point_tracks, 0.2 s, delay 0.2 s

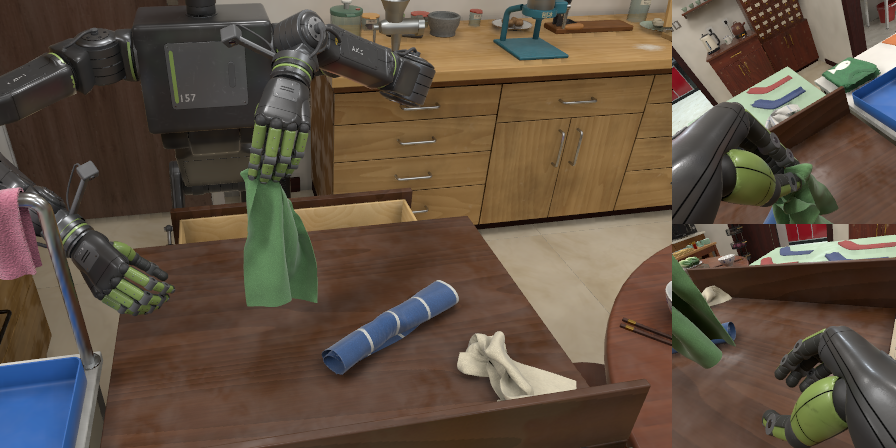R -278 94 970, 72 41 55, 38 44 -82, 33, tips 15 23 124, 21 70 125, 4 71 125, -13 71 121, -28 73 109. L -113 -77 874, -27 92 28, -6 -31 95, 0, tips 15 -36 126, 21 -51 126, 3 -50 127, -13 -47 122, -27 -49 109. Base. Camera 1496, 1 -84 -54
0: (90.6, 252.9, 0.903)
1: (159.3, 273.4, 0.991)
2: (163.9, 290.4, 0.948)
3: (0.015, 0.023, 0.124)
4: (0.021, 0.070, 0.125)
5: (0.004, 0.071, 0.125)
6: (-0.013, 0.071, 0.121)
7: (-0.028, 0.073, 0.109)
10: (276.5, 87.8, 0.840)
11: (257.1, 168.1, 0.884)
12: (256.3, 171.2, 0.865)
13: (0.015, -0.036, 0.126)
14: (0.021, -0.051, 0.126)
15: (0.003, -0.050, 0.127)
16: (-0.013, -0.047, 0.122)
17: (-0.027, -0.049, 0.109)
base: (0.000, 0.000, 0.000)

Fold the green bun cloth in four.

0: (102.0, 257.9, 0.890)
1: (173.3, 278.4, 0.970)
2: (176.4, 292.8, 0.936)
3: (0.016, 0.032, 0.123)
4: (0.021, 0.067, 0.125)
5: (0.004, 0.069, 0.125)
6: (-0.013, 0.070, 0.121)
7: (-0.028, 0.072, 0.109)
10: (276.7, 87.9, 0.840)
11: (257.3, 168.2, 0.883)
12: (256.4, 171.3, 0.864)
13: (0.016, -0.053, 0.121)
14: (0.020, -0.044, 0.123)
15: (0.004, -0.043, 0.124)
